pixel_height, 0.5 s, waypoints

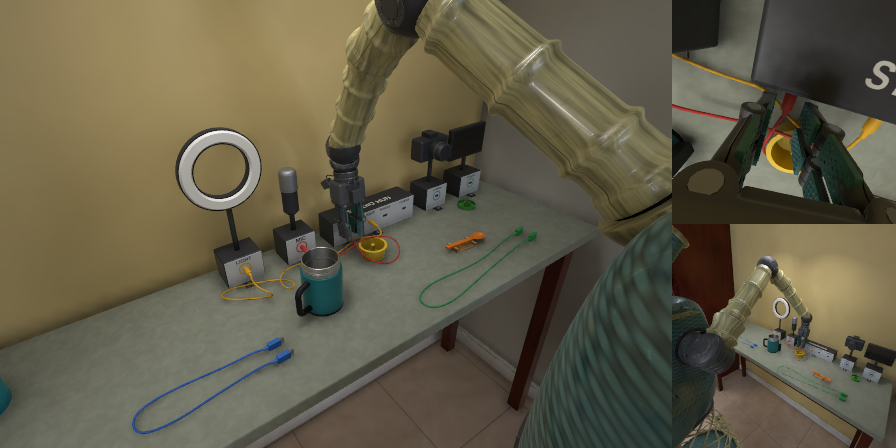R 19 558 913, 6 99 -10, 84 0 55, 28. Base. Camera 624, -2 51 86, 100 4 0

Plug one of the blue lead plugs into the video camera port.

R351226077500501500500 B500500500
